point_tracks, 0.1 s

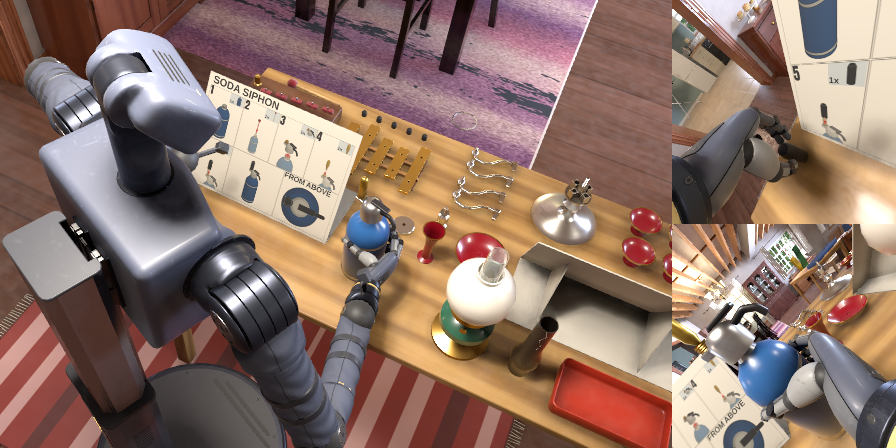R 77 27 1538, -34 -69 63, 94 -23 26, 94, tips 16 -11 123, 22 99 125, 5 99 125, -12 98 122, -25 94 107. L -393 -112 1690, -8 59 80, 46 74 -50, 32, tips 15 -23 125, 24 -69 126, 7 -70 126, -10 -40 66, -21 -39 60. Base. Camera 1392, 8 -59 -81
0: (388.8, 273.2, 1.462)
1: (345.4, 240.5, 1.523)
2: (391.0, 229.1, 1.552)
3: (0.016, -0.011, 0.123)
4: (0.022, 0.099, 0.125)
5: (0.005, 0.099, 0.125)
6: (-0.012, 0.098, 0.122)
7: (-0.025, 0.094, 0.107)
10: (175.5, 146.7, 1.594)
11: (184.3, 186.2, 1.677)
12: (177.3, 171.8, 1.703)
13: (0.015, -0.023, 0.125)
14: (0.024, -0.069, 0.126)
15: (0.007, -0.070, 0.126)
16: (-0.010, -0.040, 0.066)
17: (-0.021, -0.039, 0.060)
base: (0.000, 0.000, 0.000)

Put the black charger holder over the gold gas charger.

0: (388.3, 274.7, 1.466)
1: (348.0, 241.4, 1.530)
2: (387.6, 231.5, 1.556)
3: (0.009, 0.021, 0.127)
4: (0.021, 0.079, 0.126)
5: (0.004, 0.088, 0.124)
6: (-0.012, 0.094, 0.123)
7: (-0.026, 0.093, 0.107)
10: (176.1, 148.6, 1.599)
11: (183.1, 184.2, 1.689)
12: (179.6, 176.9, 1.702)
13: (0.015, -0.035, 0.125)
14: (0.024, -0.062, 0.126)
15: (0.007, -0.059, 0.126)
17: (-0.021, -0.039, 0.059)
